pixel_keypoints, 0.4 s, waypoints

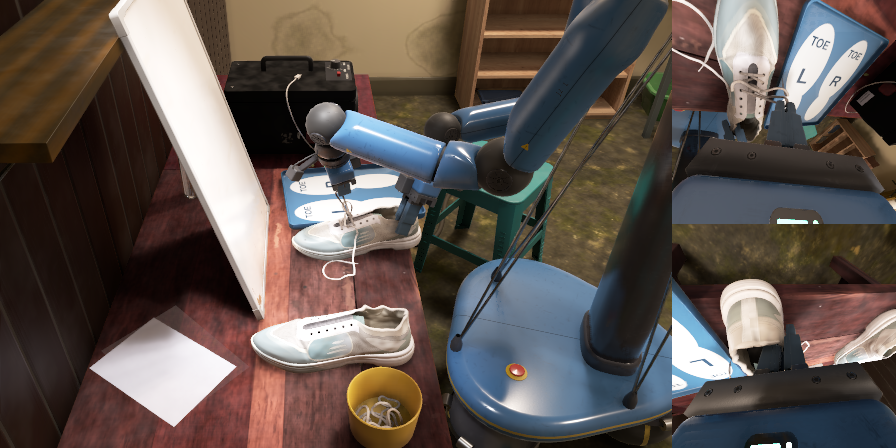R 141 8 1276, -35 89 29, 34 41 -85, 9. L 15 -77 1260, 15 47 87, -29 -82 49, 2. Base. Camera 825, 1 -80 -60

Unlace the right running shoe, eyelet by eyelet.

R585430502562503499565509505 L489410537496446535500462533 B500500500
